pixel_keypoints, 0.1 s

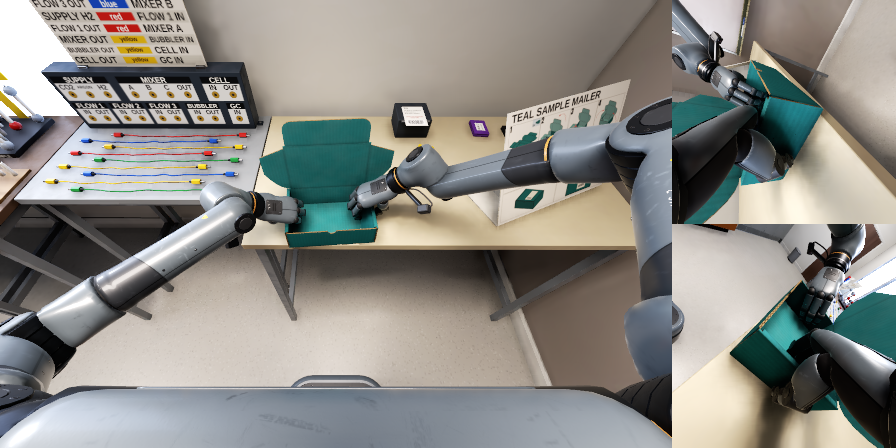R 90 -30 744, 0 40 92, -100 6 -3, 27, tips 17 28 123, 26 71 124, 6 71 124, -14 68 121. L -132 -18 740, 0 6 100, -100 0 0, 3, tips 17 -40 121, 25 -60 124, 6 -59 124, -14 -59 121. Base. Head 0 55. Camera 1480, 0 -57 -82

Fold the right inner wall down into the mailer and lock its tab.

R538453500537483503526483503t500505499i500495500m500497500r500498500 L443483502451489501456489502t504473487i499518493m500510495r500503499 B500500500 E501500
